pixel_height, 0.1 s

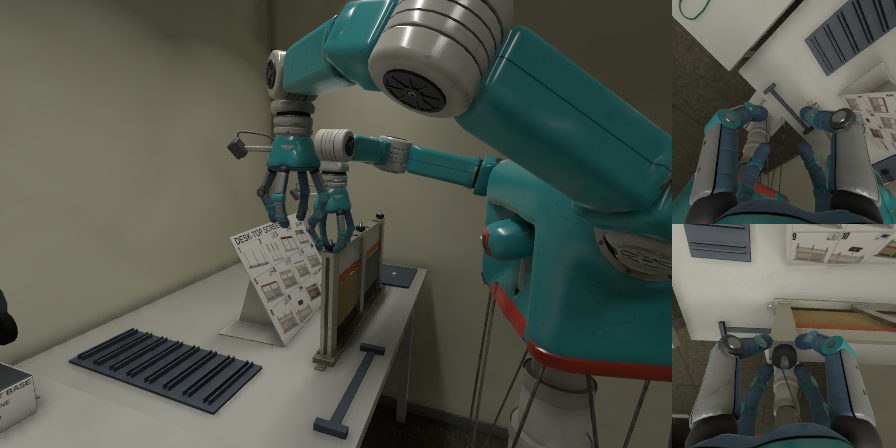R -5 199 774, -1 100 1, 89 1 46, 38, tips 0 -26 123, 25 0 123, 0 26 123, -26 0 123. L -66 104 576, 0 100 0, -96 0 28, 50, tips 0 32 123, 32 0 123, 0 -32 123, -32 0 123. Base. Camera 477, 1 19 98, 100 -3 0

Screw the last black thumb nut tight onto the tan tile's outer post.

R330244277500447500501t500500500i500500500m500500500r500500500 L292216373500500500499t500500500i500500500m500500500r500500500
